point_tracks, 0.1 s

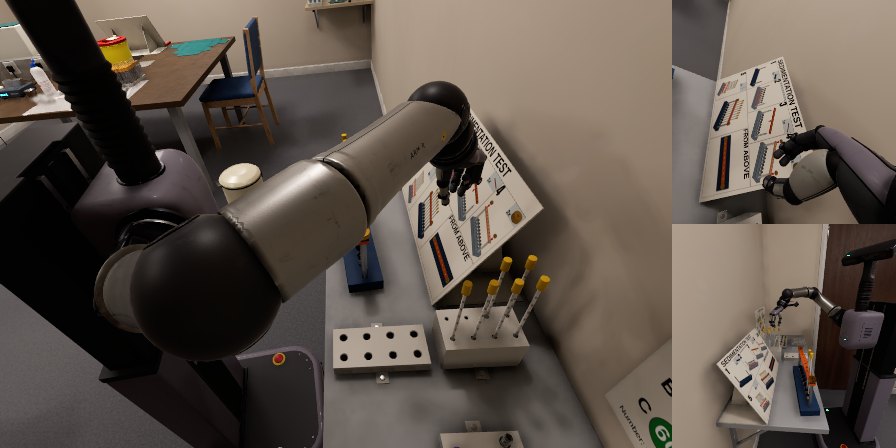R 188 -49 541, 10 73 68, 71 -53 46, 22, tips 13 22 104, 20 57 105, 6 57 105, -8 34 56. Base. Camera 1437, -9 -73 -67
0: (462.6, 124.0, 0.460)
1: (443.6, 199.1, 0.531)
2: (457.9, 186.6, 0.551)
3: (0.013, 0.022, 0.104)
4: (0.020, 0.057, 0.105)
5: (0.006, 0.057, 0.105)
6: (-0.008, 0.034, 0.056)
base: (0.000, 0.000, 0.000)

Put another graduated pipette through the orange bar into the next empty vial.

0: (511.0, 154.8, 0.419)
1: (484.4, 232.8, 0.488)
2: (495.5, 216.7, 0.511)
